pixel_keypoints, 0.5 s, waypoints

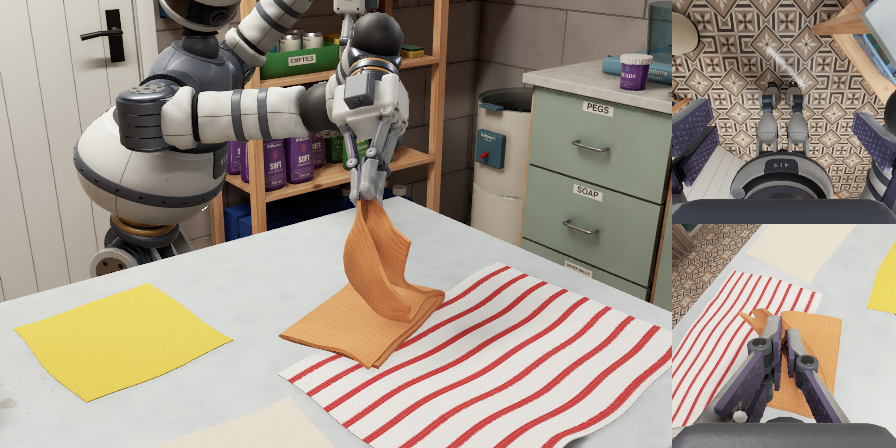R 33 -38 877, -8 87 -49, -91 14 40, 3. L 28 -289 1383, 1 93 38, -16 37 -91, 120. Camera 451, -1 -93 -38

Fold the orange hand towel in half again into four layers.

R534325500535446501520450499 L514159500
